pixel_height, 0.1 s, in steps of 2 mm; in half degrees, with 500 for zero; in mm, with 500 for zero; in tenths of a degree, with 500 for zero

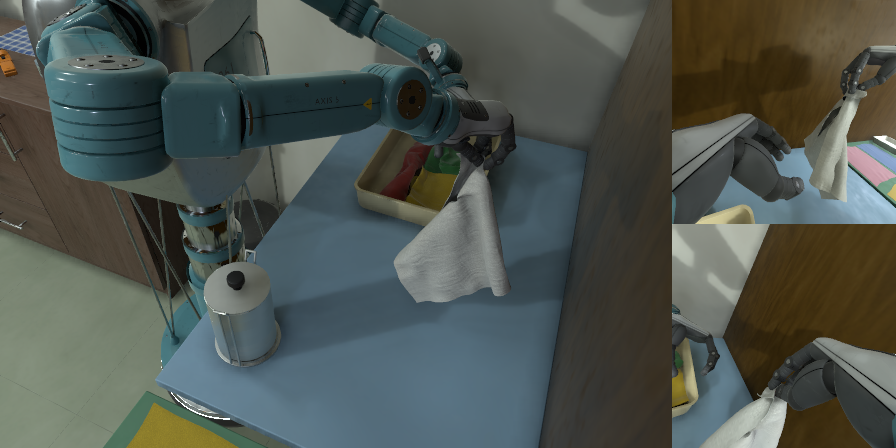R 199 439 585, 24 93 28, 94 -29 17, 0, tips 12 46 122, 26 47 123, 3 55 125. L 213 564 761, -41 50 -76, -86 7 51, 38, tips 15 -21 124, 21 -73 126, 4 -73 126. Base. Camera 1582, 0 70 72, 100 0 0

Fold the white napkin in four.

R480138589508513497500t507520490i494491495m501489495 L451153512491495507501t500500500i500499500m500500500 B500500500
